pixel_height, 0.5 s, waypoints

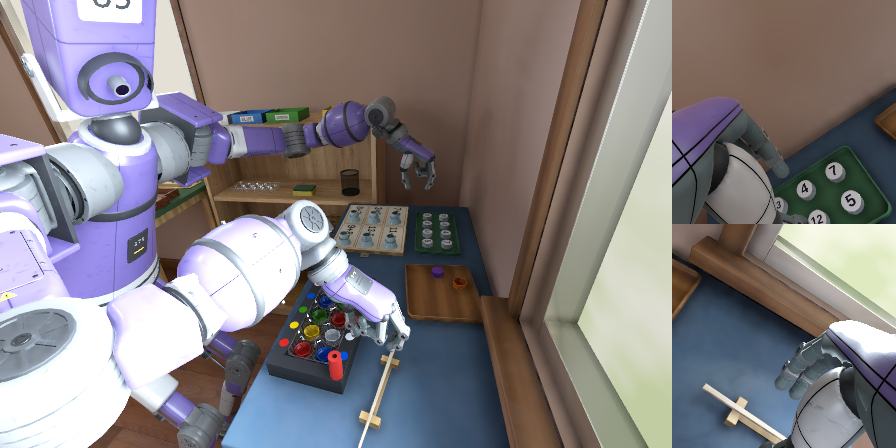R 29 401 358, 0 100 0, 92 0 -39, 48, tips 15 19 124, 23 81 126, 6 81 125, -10 40 66. L 205 309 790, 0 100 0, -97 0 25, 23, tips 15 -21 124, 15 -73 126, 6 -43 74, -10 -40 66. Base. Camera 492, -4 46 89, 100 8 0

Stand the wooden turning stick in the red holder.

R385354061500504499478t501513499i500486499m500486499r500501498 L416184182499500501500t500500500i500500500m500500500r500500500 B500500500
